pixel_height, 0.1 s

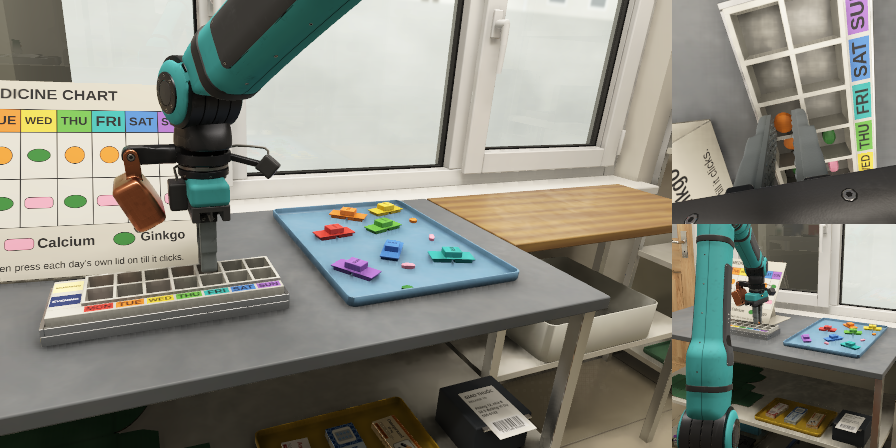R -164 278 610, 0 100 0, 38 0 -93, 15. Camera 331, 2 34 94, 100 -5 0

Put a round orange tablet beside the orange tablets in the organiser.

R207258052500500500496
